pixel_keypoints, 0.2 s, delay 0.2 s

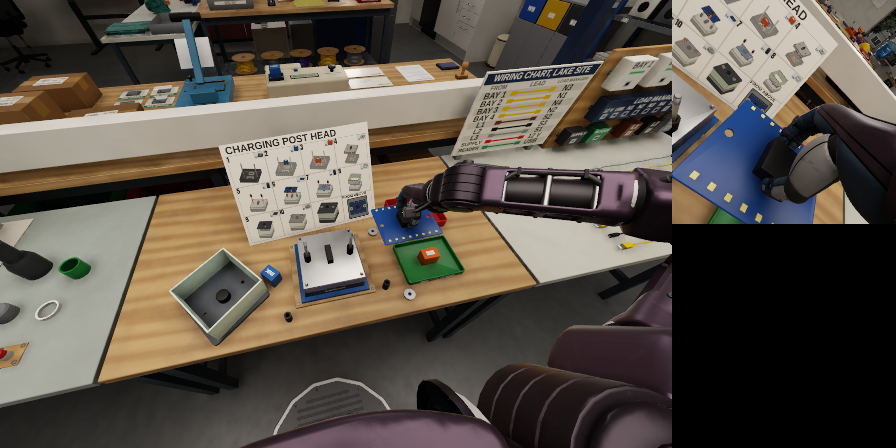R 166 -18 575, 0 62 78, -22 -77 61, 35, tips 12 14 104, 19 62 105, 5 62 105, -8 35 48, -18 34 44. Base. Head -13 52. Camera 642, 0 -62 -78

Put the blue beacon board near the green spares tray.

R620443576605504573598487555t501518496i499491498m500491497r500500500l500501499 B500500500
